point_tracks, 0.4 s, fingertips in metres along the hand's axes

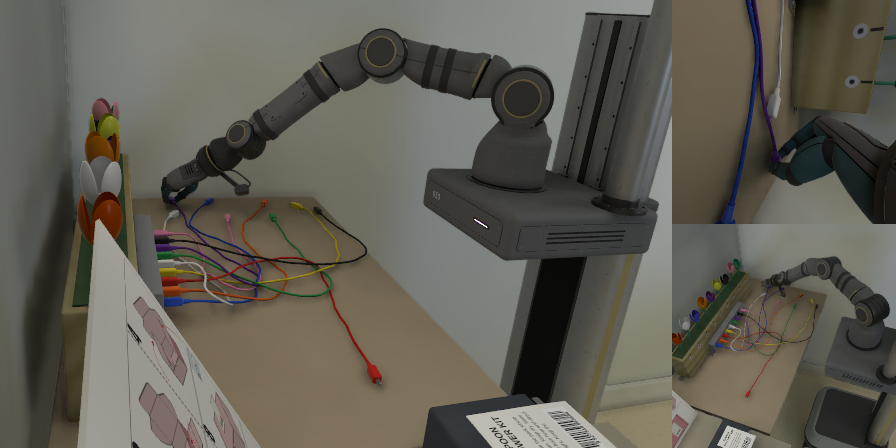R -345 -53 1257, -45 48 75, -82 11 -56, 0, tips 13 31 104, 13 49 105, 6 37 54. Base. Camera 413, 10 -94 -33
0: (186.4, 166.6, 1.166)
1: (176.3, 197.7, 1.262)
2: (167.0, 198.5, 1.251)
3 thumb: (0.013, 0.031, 0.104)
4 index: (0.013, 0.049, 0.105)
5 middle: (0.006, 0.037, 0.054)
base: (0.000, 0.000, 0.000)

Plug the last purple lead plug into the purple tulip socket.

0: (197.1, 142.9, 1.095)
1: (176.7, 175.6, 1.184)
2: (168.1, 177.6, 1.170)
3 thumb: (0.014, 0.038, 0.102)
4 index: (0.015, 0.040, 0.102)
5 middle: (0.006, 0.038, 0.052)
